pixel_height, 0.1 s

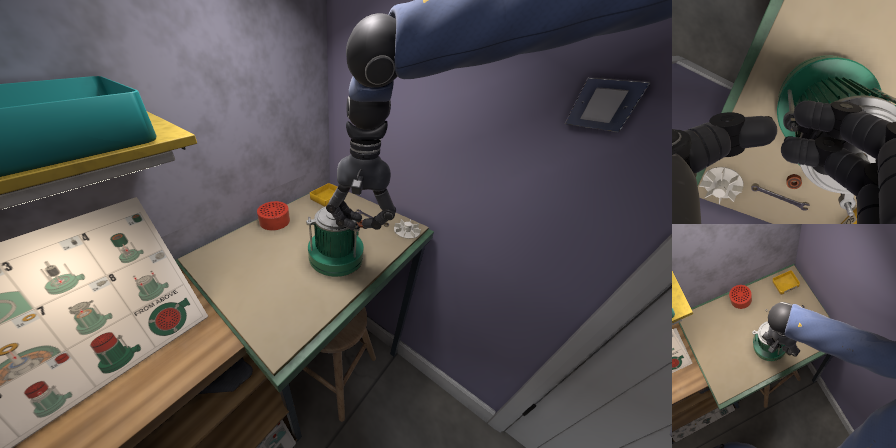R 56 372 498, -1 100 0, -95 -1 31, 7, tips 0 -17 159, 15 17 161, -15 9 158. Base. Head -8 36. Camera 536, 0 59 80, 100 0 0

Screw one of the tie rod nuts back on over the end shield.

R359225163501453500506t500498499i500501500m500507502 B500500500 E500500
